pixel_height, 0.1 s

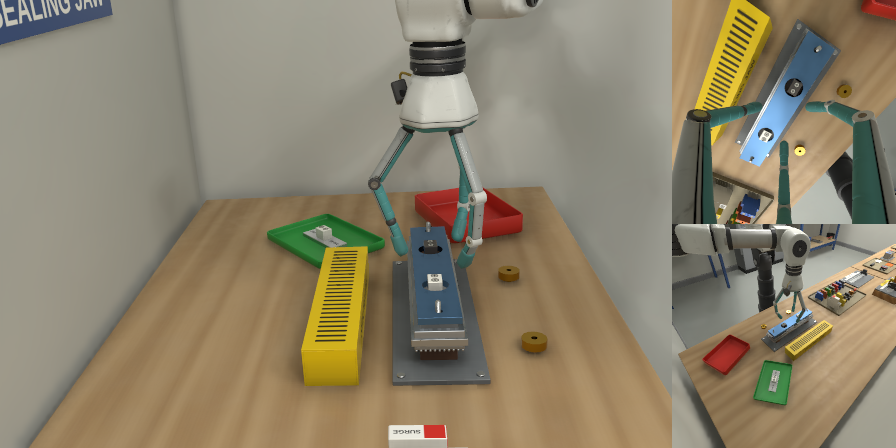R 100 337 779, 0 100 0, 100 0 -7, 75, tips 0 -44 199, 38 22 199, -38 22 199. Base. Camera 429, -2 36 93, 100 7 0

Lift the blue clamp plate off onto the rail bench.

R440258075500500500501t500500500i500500500m499500500 B500500500
